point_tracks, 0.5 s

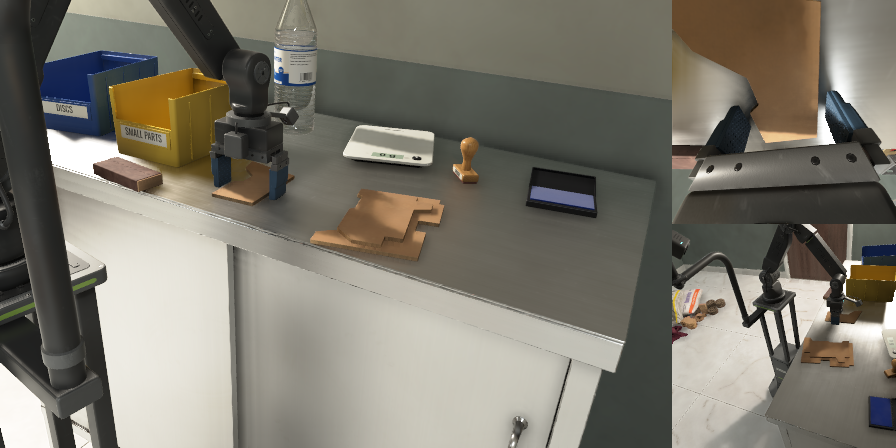R -142 -67 967, -5 90 43, 91 22 -35, 94. Camera 374, 5 -90 -43
0: (247.9, 110.3, 0.916)
1: (219.4, 175.6, 0.987)
2: (279.2, 189.0, 0.947)

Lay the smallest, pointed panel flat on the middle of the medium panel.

0: (247.8, 110.8, 0.916)
1: (229.2, 178.3, 0.981)
2: (268.7, 187.1, 0.954)
